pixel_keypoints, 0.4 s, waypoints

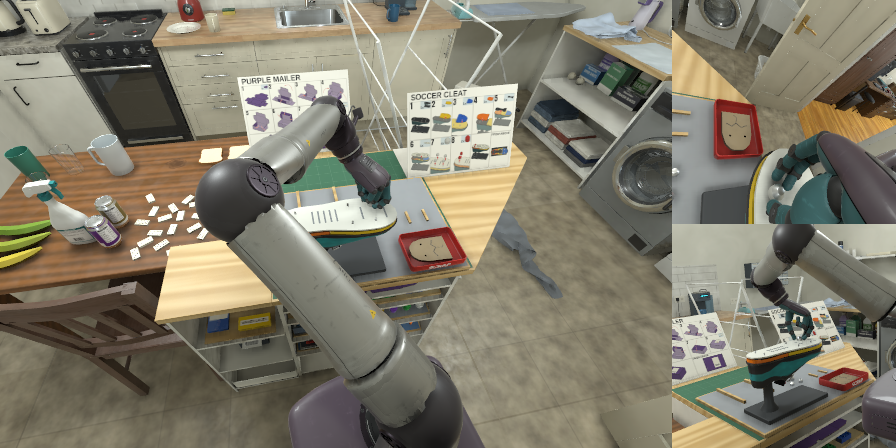R 88 -60 764, -1 65 76, 89 35 -29, 18, tips 16 30 124, 25 64 126, 6 61 125, -10 43 56, -22 42 51. Base. Camera 769, 0 -65 -76

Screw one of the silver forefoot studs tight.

R538405500526468482541459516t500500500i500501500m500503500r500497505l500498507 B500500500
